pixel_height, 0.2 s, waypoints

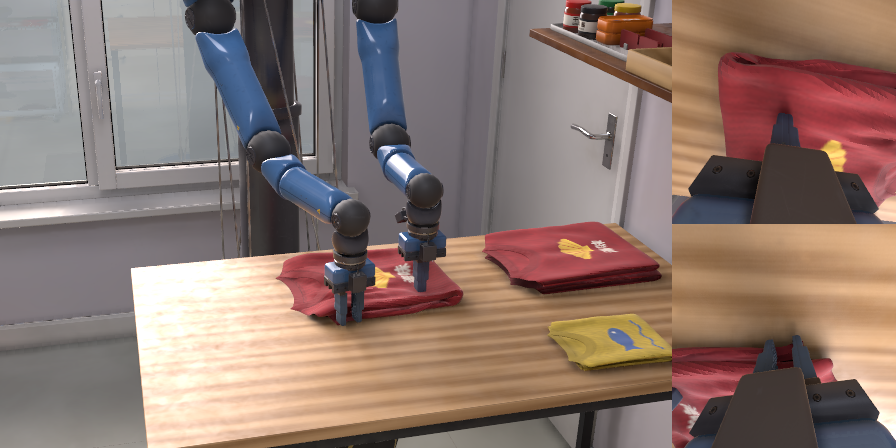R 35 927 1696, 0 100 1, -90 0 -43, 25. L 195 921 1833, 0 100 0, -96 0 -28, 0. Base. Camera 944, 0 39 92, 100 -1 0

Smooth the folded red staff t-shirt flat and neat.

R348316016500500500500 L419285021500500500501 B500500500
